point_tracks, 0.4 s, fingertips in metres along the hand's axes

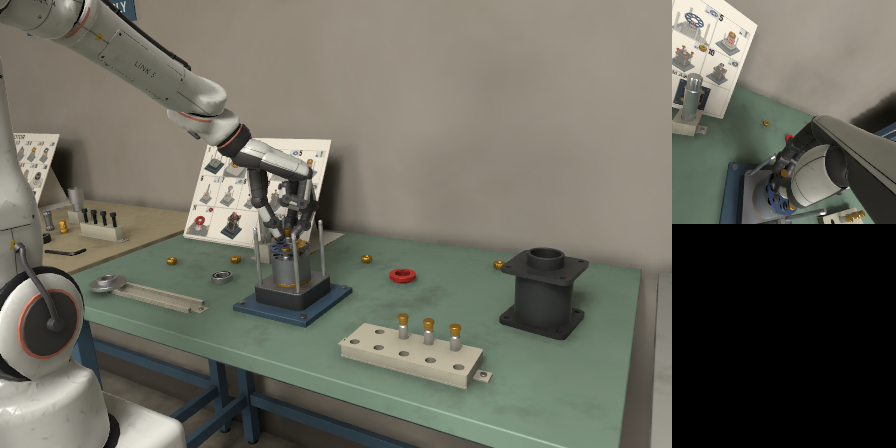R -98 11 1024, 11 95 28, 87 -22 44, 4, tips 21 53 176, 33 75 178, 9 80 178, -15 61 79, -31 59 72. Base. Camera 432, -5 -96 -28
0: (276.4, 168.0, 0.991)
1: (279.3, 230.0, 1.019)
2: (290.4, 227.3, 1.029)
3 thumb: (0.021, 0.053, 0.176)
4 index: (0.033, 0.075, 0.178)
5 middle: (0.009, 0.080, 0.178)
6 ring: (-0.015, 0.061, 0.079)
7 little: (-0.031, 0.059, 0.072)
base: (0.000, 0.000, 0.000)

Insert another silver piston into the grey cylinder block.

0: (276.4, 167.8, 0.991)
1: (278.3, 230.1, 1.018)
2: (291.4, 226.8, 1.030)
3 thumb: (0.021, 0.050, 0.176)
4 index: (0.033, 0.078, 0.178)
5 middle: (0.009, 0.083, 0.178)
6 ring: (-0.014, 0.061, 0.079)
7 little: (-0.030, 0.059, 0.072)
